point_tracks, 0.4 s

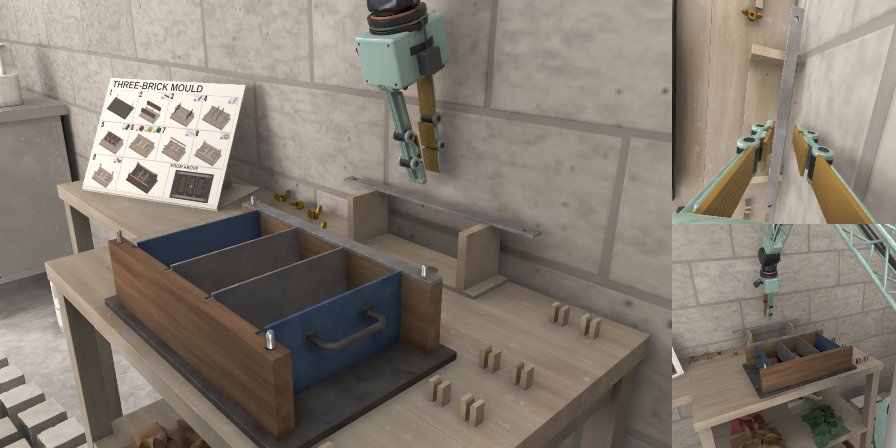R 152 -103 1021, 24 82 52, 72 -51 48, 32. Base. Camera 448, -2 -94 -35
0: (411.2, 97.9, 0.959)
1: (413.3, 169.8, 1.009)
2: (432.6, 156.1, 1.033)
base: (0.000, 0.000, 0.000)

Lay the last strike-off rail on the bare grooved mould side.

0: (411.7, 99.7, 0.960)
1: (414.8, 171.0, 1.011)
2: (433.7, 156.7, 1.035)
